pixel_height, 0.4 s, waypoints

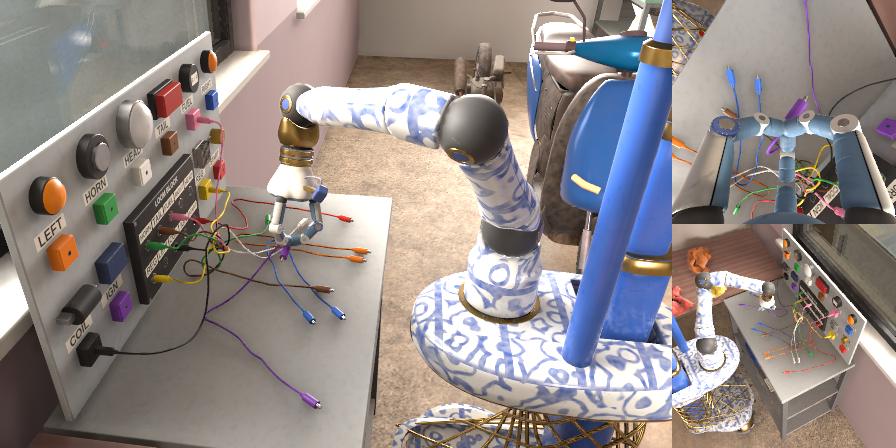R -83 580 899, -10 95 -29, -99 -11 -3, 0, tips 0 -7 133, 8 2 129, -3 7 134. Base. Camera 742, 0 51 86, 100 -1 0

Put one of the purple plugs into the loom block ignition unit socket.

R277222174485563504506t500514488i486495489m520484479 B500500500
